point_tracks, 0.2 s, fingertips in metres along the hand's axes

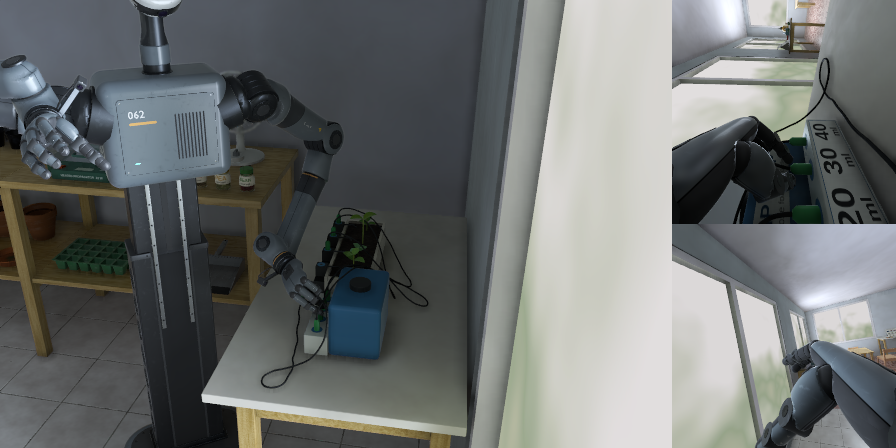R -409 -103 1050, 75 63 -20, -24 -2 -97, 96, tips 17 -13 122, 29 106 123, 6 107 125, -18 107 121. L -39 209 1664, 78 62 6, 4 -14 99, 4, tips 16 -33 123, 25 -62 125, 6 -45 71, -13 -40 63. Base. Camera 997, 1 -90 -43
0: (30.7, 114.3, 1.074)
1: (101.3, 162.8, 1.106)
2: (56.4, 154.1, 0.994)
3 thumb: (0.017, -0.013, 0.122)
4 index: (0.029, 0.106, 0.123)
5 middle: (0.006, 0.107, 0.125)
6 ring: (-0.018, 0.107, 0.121)
10: (282.2, 276.5, 1.657)
11: (319.8, 304.1, 1.676)
12: (319.2, 306.7, 1.652)
13 thumb: (0.016, -0.033, 0.123)
14 index: (0.025, -0.062, 0.125)
15 middle: (0.006, -0.045, 0.071)
16 ring: (-0.013, -0.040, 0.063)
base: (0.000, 0.000, 0.000)

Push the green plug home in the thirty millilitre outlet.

0: (30.7, 114.6, 1.074)
1: (101.2, 163.0, 1.106)
2: (56.4, 154.4, 0.994)
10: (281.2, 274.8, 1.655)
11: (317.7, 303.1, 1.683)
12: (317.0, 307.1, 1.646)
13 thumb: (0.018, -0.024, 0.123)
14 index: (0.026, -0.068, 0.124)
15 middle: (0.006, -0.044, 0.075)
16 ring: (-0.013, -0.041, 0.067)
